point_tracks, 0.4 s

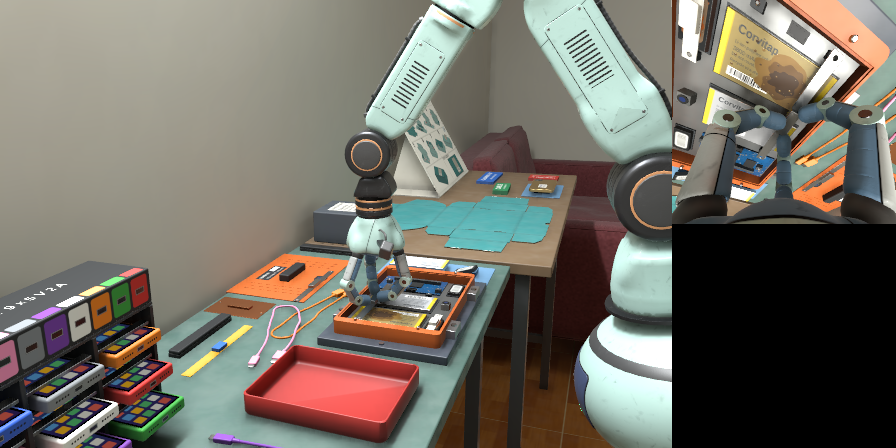R 70 128 1080, 6 97 25, -92 -5 38, 23, tips 0 -7 132, 22 13 132, -22 13 132. Base. Camera 445, -3 -96 -26
0: (374.1, 230.7, 1.050)
1: (389.2, 300.9, 1.072)
2: (365.0, 298.5, 1.088)
3: (0.000, -0.007, 0.132)
4: (0.022, 0.013, 0.132)
5: (-0.022, 0.013, 0.132)
base: (0.000, 0.000, 0.000)

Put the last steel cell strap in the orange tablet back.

0: (374.1, 229.1, 1.049)
1: (385.0, 299.0, 1.074)
2: (369.2, 297.4, 1.085)
3: (0.000, 0.014, 0.111)
4: (-0.008, -0.005, 0.103)
5: (0.007, -0.005, 0.103)
